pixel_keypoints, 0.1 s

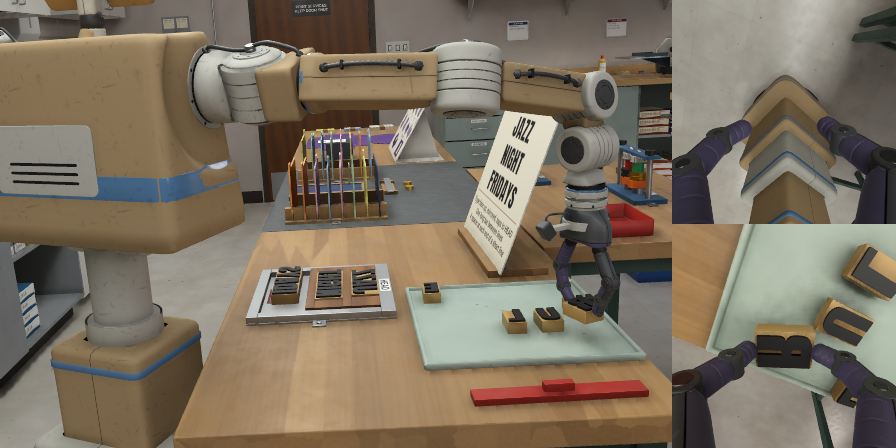R 378 117 1080, 6 97 25, -38 -20 90, 45, tips 0 -31 146, 0 31 146. L -519 -4 1555, 5 97 25, 92 -14 35, 56, tips 0 37 146, 0 -36 147. Base. Camera 467, -6 -97 -25

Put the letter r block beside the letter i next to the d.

R721492525735607537705598513t500511497i500483496 L257416500284492501245499499t500500500i500500500 B500500500
